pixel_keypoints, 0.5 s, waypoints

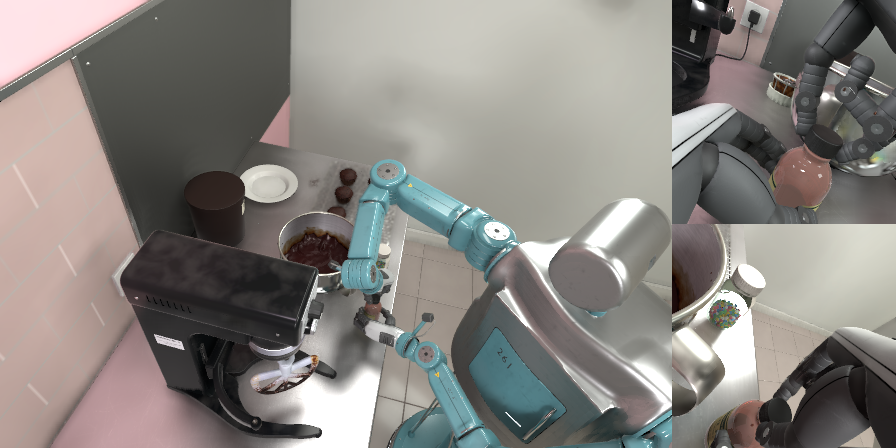R 108 199 1171, -8 70 71, 77 -41 50, 11, tips 15 27 124, 16 63 125, 7 44 64. L 103 246 1205, -12 -35 93, 99 -1 13, 40, tips 15 -19 124, 20 -74 125, 5 -74 125. Camera 1076, 8 -70 -71

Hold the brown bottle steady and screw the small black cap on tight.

R545566500535605509541609492t503518494i503481493m500501499 L545666501543628500527629501t502467490i500522494m500513496
